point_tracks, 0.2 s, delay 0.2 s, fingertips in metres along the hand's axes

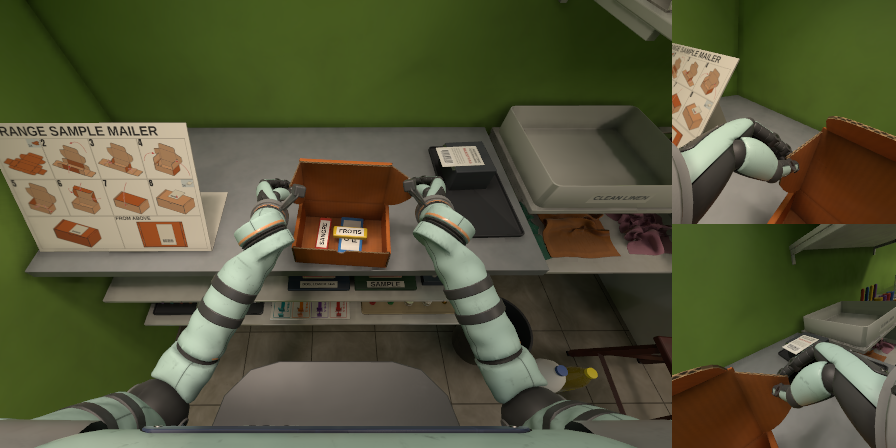R 156 -83 645, -49 -23 84, 81 -48 34, 0, tips 11 37 103, 17 45 105, 4 48 105. L -96 -76 641, 50 -22 84, 80 50 -34, 0, tips 15 -35 104, 18 -45 105, 5 -44 104. Base. Head 0 54. Camera 1527, 0 -57 -82
0: (453.5, 192.3, 0.544)
1: (404.3, 186.3, 0.642)
2: (411.1, 182.3, 0.648)
3 thumb: (0.011, 0.037, 0.103)
4 index: (0.017, 0.045, 0.105)
5 middle: (0.004, 0.048, 0.105)
10: (248.6, 195.7, 0.540)
11: (293.6, 189.8, 0.637)
12: (286.6, 185.5, 0.644)
13 thumb: (0.015, -0.035, 0.104)
14 index: (0.018, -0.045, 0.105)
15 middle: (0.005, -0.044, 0.104)
base: (0.000, 0.000, 0.000)
head: (0.000, 0.949)

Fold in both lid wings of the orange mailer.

0: (437.4, 202.7, 0.531)
1: (392.3, 193.1, 0.631)
2: (399.8, 189.4, 0.637)
3 thumb: (0.017, 0.060, 0.090)
4 index: (0.016, 0.026, 0.095)
5 middle: (0.004, 0.037, 0.099)
10: (256.0, 196.7, 0.538)
11: (299.4, 190.0, 0.636)
12: (292.2, 185.9, 0.643)
13 thumb: (0.017, -0.061, 0.090)
14 index: (0.016, -0.027, 0.095)
15 middle: (0.004, -0.038, 0.101)
